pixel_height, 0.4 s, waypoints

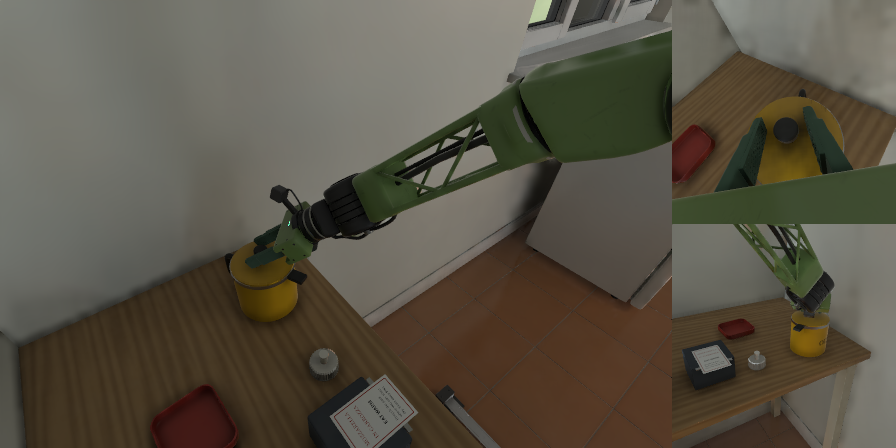R -160 516 512, -81 58 9, 11 0 99, 48. Base. Camera 660, 0 65 76, 100 -1 0

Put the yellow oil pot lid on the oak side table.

R253252142 B501500500
